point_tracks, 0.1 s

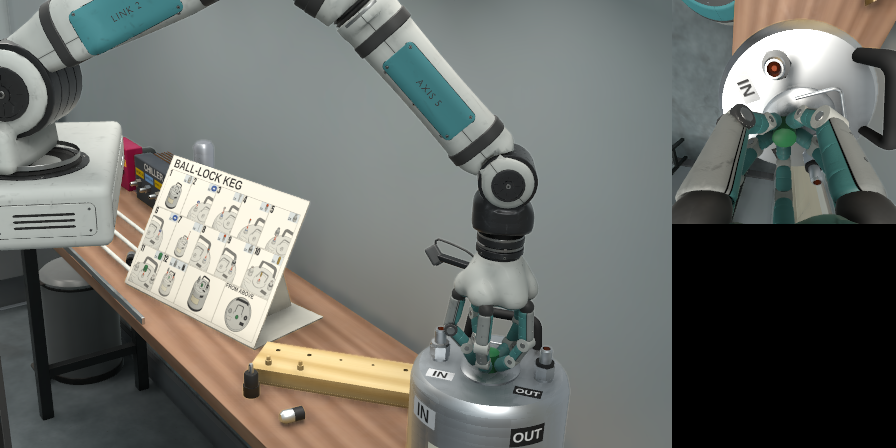R 203 176 1208, -3 93 36, 100 5 -7, 20, tips 0 -18 145, 17 -6 145, 12 14 145, -11 14 145, -17 -5 145. Base. Camera 859, 2 -93 -36
0: (496.2, 272.9, 1.164)
1: (472.7, 354.7, 1.209)
2: (503.5, 356.7, 1.206)
3: (0.000, -0.018, 0.145)
4: (0.017, -0.006, 0.145)
5: (0.012, 0.014, 0.145)
6: (-0.011, 0.014, 0.145)
7: (-0.017, -0.005, 0.145)
base: (0.000, 0.000, 0.000)

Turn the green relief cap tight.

0: (496.5, 271.4, 1.164)
1: (480.0, 351.6, 1.213)
2: (498.2, 356.8, 1.201)
3: (0.000, -0.001, 0.135)
4: (-0.006, 0.002, 0.129)
5: (-0.005, -0.005, 0.129)
6: (0.005, -0.005, 0.129)
7: (0.008, 0.002, 0.129)
